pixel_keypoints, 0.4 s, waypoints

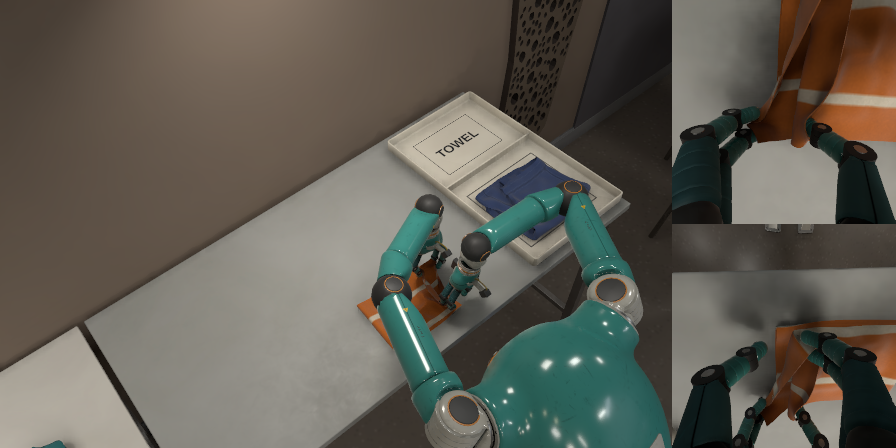R 330 198 1778, -4 61 79, -78 48 -41, 40, tips 0 -27 146, 12 26 147, -12 33 146. L 256 125 1854, 7 71 70, -81 45 -38, 39, tips 0 27 146, 12 -34 146, -12 -25 147. Base. Camera 2367, -7 -63 -77

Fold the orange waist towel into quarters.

R638551475637579477625597479t500499500i500501500m500495501 L592503473585553479600541474t500502500i500505501m500498500
